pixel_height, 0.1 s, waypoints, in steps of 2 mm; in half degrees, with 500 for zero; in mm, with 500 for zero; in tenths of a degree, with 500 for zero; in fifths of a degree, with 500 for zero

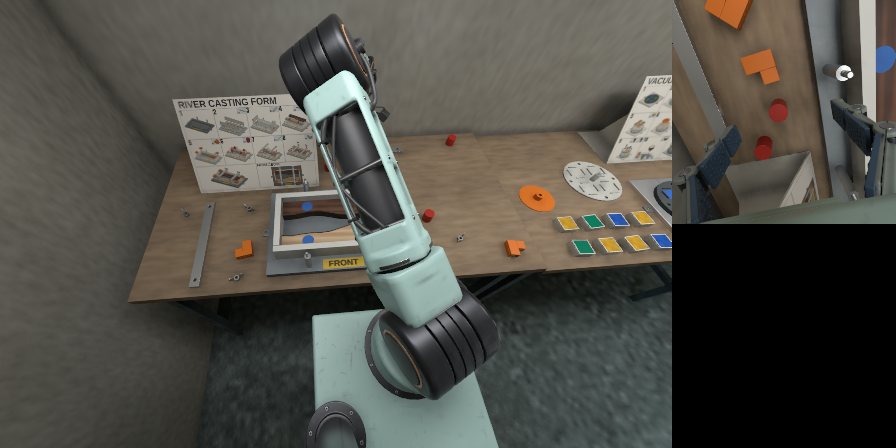R 55 606 644, 0 100 -1, 13 -1 -99, 116. Base. Head -5 58. Camera 1552, 0 85 53, 100 0 0

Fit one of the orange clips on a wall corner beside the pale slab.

R362154471501505500500 B500500500 E504499
